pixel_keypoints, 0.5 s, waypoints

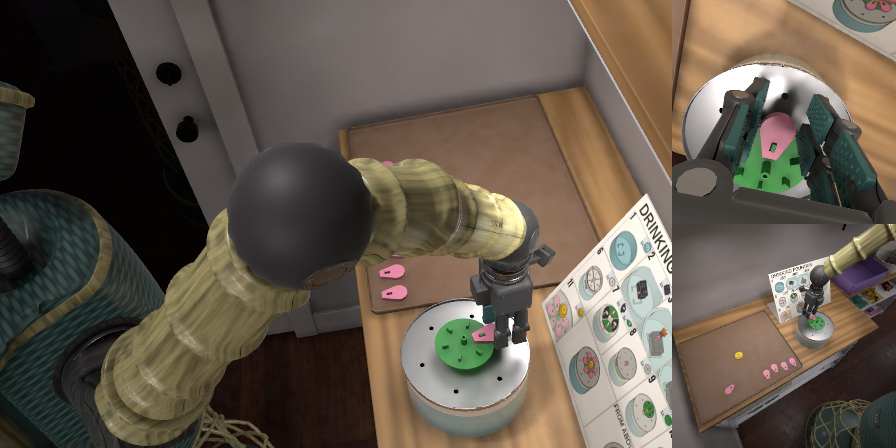R 267 160 1147, 16 65 74, 21 71 -67, 38. Base. Camera 1142, -16 -66 -74

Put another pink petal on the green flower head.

R638512520634563518646603518 B500500500
